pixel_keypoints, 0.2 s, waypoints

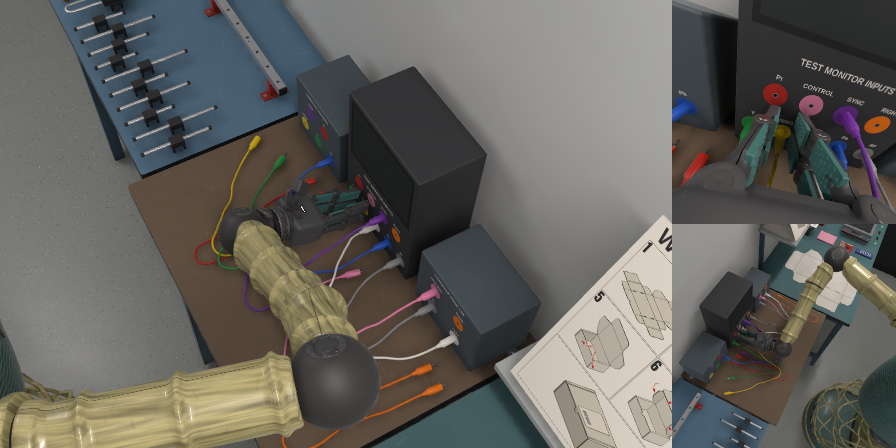R 31 -33 1546, 83 -21 51, 48 73 -48, 22. Camera 1333, 0 -55 -83

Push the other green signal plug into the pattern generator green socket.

R457487491507455492518479492
